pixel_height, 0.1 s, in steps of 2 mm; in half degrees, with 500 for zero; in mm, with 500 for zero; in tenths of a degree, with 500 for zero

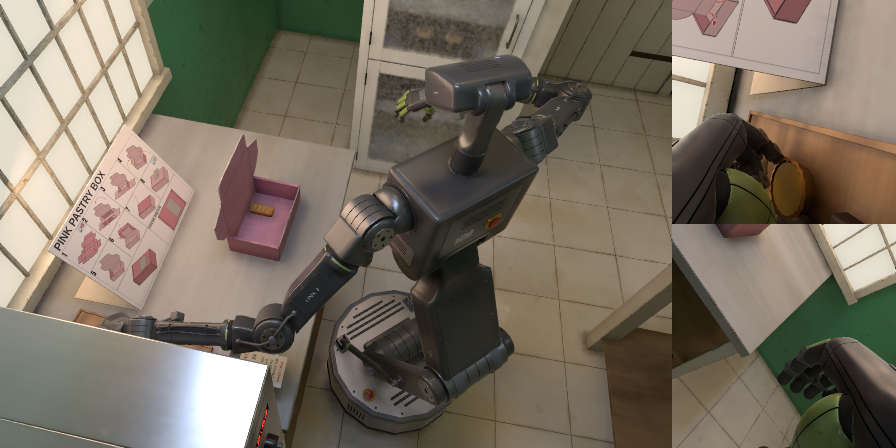R 291 1103 1159, -2 96 27, -100 -1 -4, 60, tips 15 9 124, 21 84 125, 4 84 125, -13 85 122, -27 87 109. L -497 1261 473, -31 92 -25, 62 0 -78, 30, tips 14 -16 125, 15 -78 126, 6 -44 74, -10 -40 66, -21 -39 59. Base. Camera 2075, 4 83 56, 100 -4 0

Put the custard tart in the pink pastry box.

R413117486500500500501t500500500i500500500m500500500r500500500l500500500 L119343407500500500486t501499499i501507499m500500498r500500498l500500499 B500500500
